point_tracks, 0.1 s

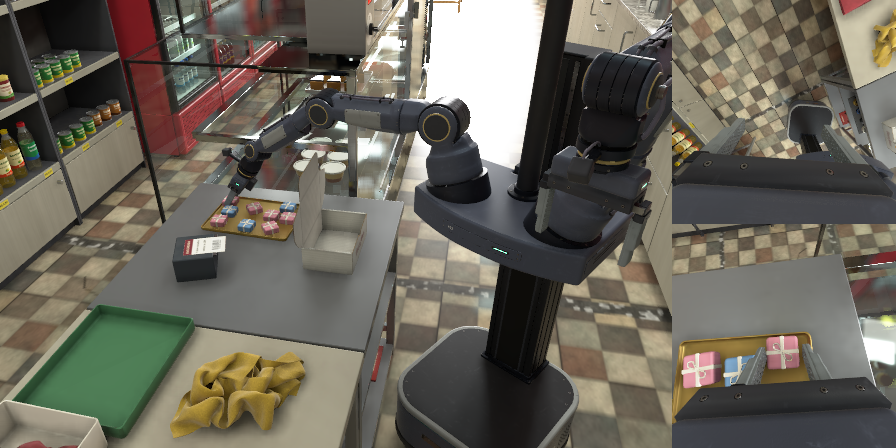R -352 -89 1871, -48 64 59, 27 -53 80, 51. L 347 21 781, 3 84 54, -70 -37 61, 110. Base. Camera 1661, -3 -84 -54
0: (244.6, 171.9, 1.800)
1: (226.4, 202.1, 1.843)
2: (235.3, 191.6, 1.900)
10: (600.6, 161.2, 0.716)
11: (538.5, 220.8, 0.821)
12: (628.2, 256.5, 0.741)
base: (0.000, 0.000, 0.000)

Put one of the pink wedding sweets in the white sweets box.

0: (244.2, 171.7, 1.800)
1: (226.2, 201.7, 1.843)
2: (234.8, 191.6, 1.898)
10: (600.7, 161.2, 0.716)
11: (538.5, 220.7, 0.821)
12: (628.1, 256.6, 0.742)
